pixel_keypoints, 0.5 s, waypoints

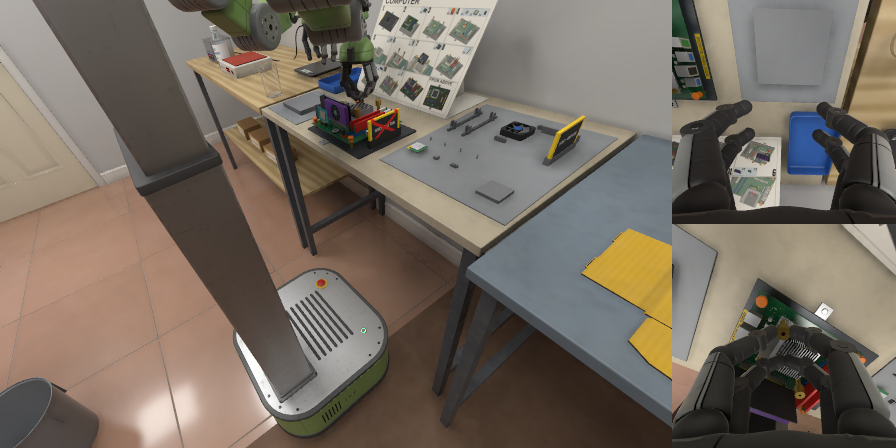R 71 -380 888, 13 74 66, 91 18 -37, 10, tips 19 -13 146, 18 12 146, -18 6 143, -18 -6 143. L -50 -553 999, 13 74 66, -56 -50 66, 72, tips 18 44 147, 18 -44 147, -18 -44 147, -18 44 147. Base. Camera 1193, -13 -74 -66

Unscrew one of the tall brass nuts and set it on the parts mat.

R518238501516305504528307498t500497500i500502500m500503501r500497501 L478185500t500500500i500500500m500500500r500500500 B500500500
